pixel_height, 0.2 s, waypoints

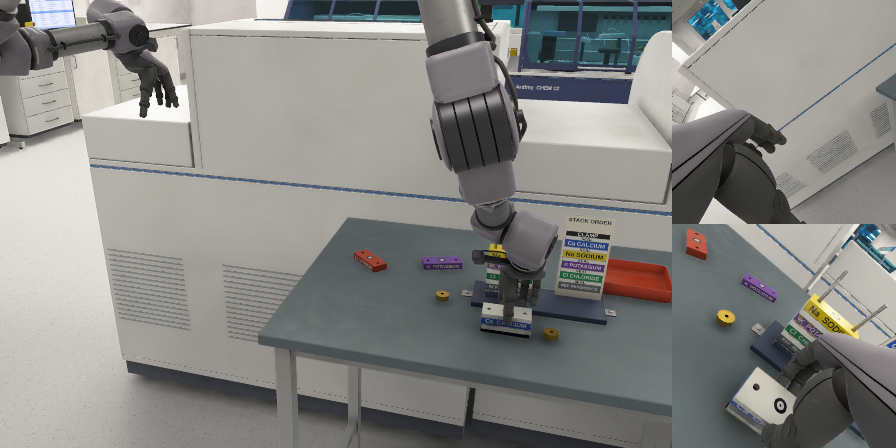R 322 584 982, 0 100 0, 23 0 97, 39, tips 15 19 125, 23 74 126, 5 73 126, -13 72 122, -32 67 110. L -405 269 1351, 0 100 0, -28 0 -96, 96, tips 15 12 123, 26 -105 124, 5 -106 125, -16 -106 122, -40 -102 103. Base. Camera 628, 0 38 92, 100 1 0

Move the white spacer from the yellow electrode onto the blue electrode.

R508295073500500500513t500493500i500507500m500508500r499507500l499508500 B500500500
